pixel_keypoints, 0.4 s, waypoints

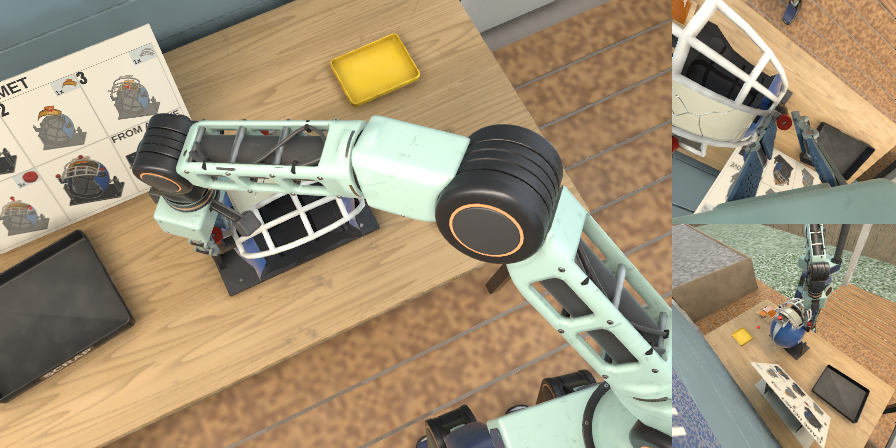R -177 12 1022, -1 31 95, -26 92 -30, 30. Base. Camera 1976, 0 -31 -95

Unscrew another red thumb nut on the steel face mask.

R362470500378502495375522504 B500500500
